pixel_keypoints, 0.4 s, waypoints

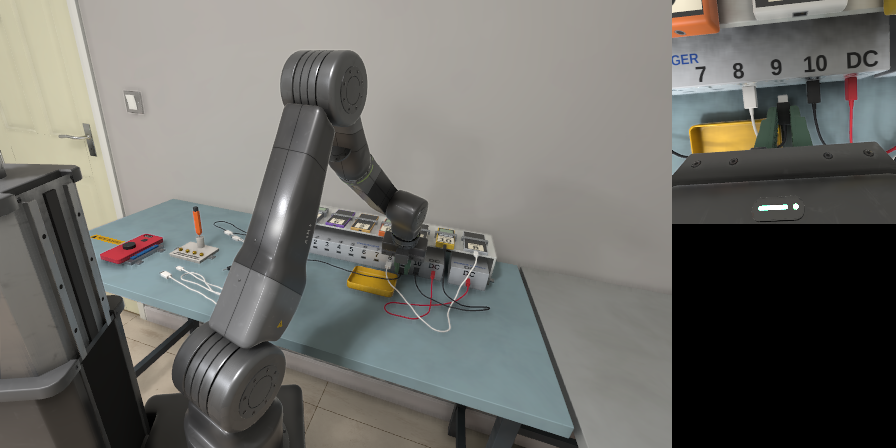R 186 126 906, 8 70 71, 94 18 -28, 15. Base. Camera 505, 5 -92 -40

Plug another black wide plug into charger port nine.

R567523500560564498568566502 B500500500
